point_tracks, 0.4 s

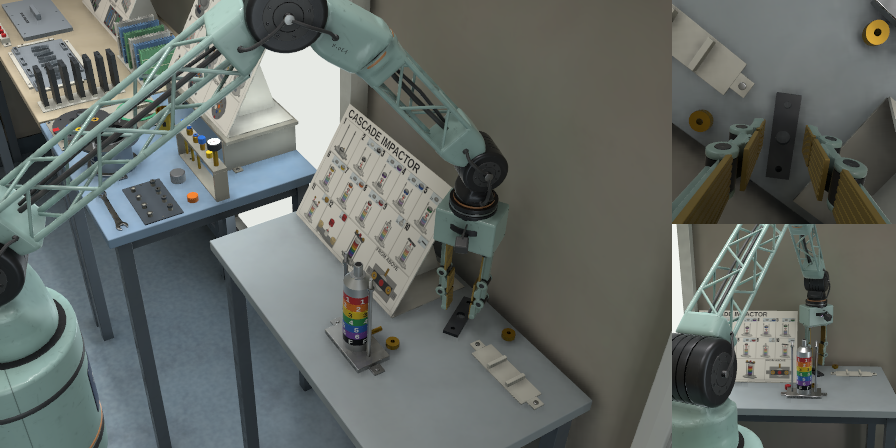R 255 156 1664, 0 79 61, -88 -29 38, 46. Camera 2047, 0 -79 -61
0: (465.8, 254.4, 1.591)
1: (475.4, 305.0, 1.651)
2: (445.1, 294.5, 1.676)

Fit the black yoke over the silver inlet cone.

0: (464.3, 266.4, 1.609)
1: (473.9, 316.0, 1.670)
2: (444.0, 305.5, 1.695)
